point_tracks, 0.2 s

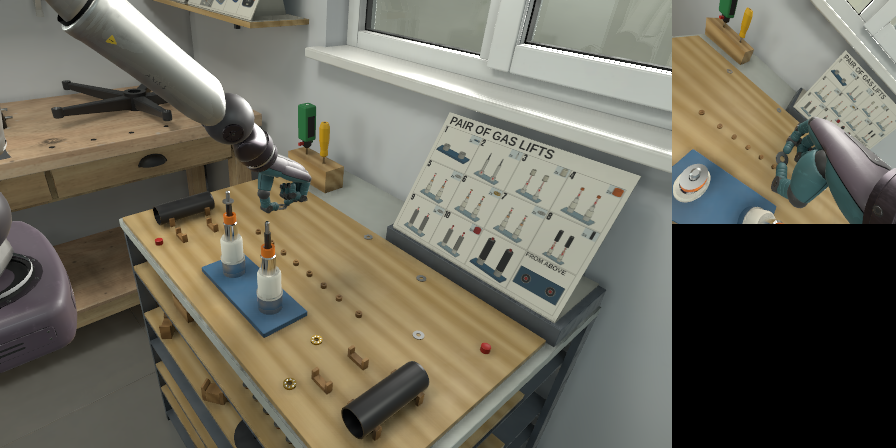R -103 -28 879, -5 85 52, 71 -34 62, 7, tips 18 31 107, 18 62 108, 7 45 65, -10 42 57, -22 41 52. Base. Camera 629, 5 -85 -52
0: (280.8, 150.5, 0.816)
1: (276.0, 211.0, 0.870)
2: (287.1, 206.5, 0.887)
3: (0.018, 0.031, 0.107)
4: (0.018, 0.062, 0.108)
5: (0.007, 0.045, 0.065)
6: (-0.010, 0.042, 0.057)
7: (-0.022, 0.041, 0.052)
base: (0.000, 0.000, 0.000)

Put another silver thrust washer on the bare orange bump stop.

0: (267.1, 141.3, 0.751)
1: (264.1, 206.7, 0.807)
2: (273.0, 203.2, 0.819)
3: (0.018, 0.035, 0.105)
4: (0.019, 0.057, 0.106)
5: (0.007, 0.045, 0.063)
6: (-0.010, 0.043, 0.057)
7: (-0.022, 0.042, 0.051)
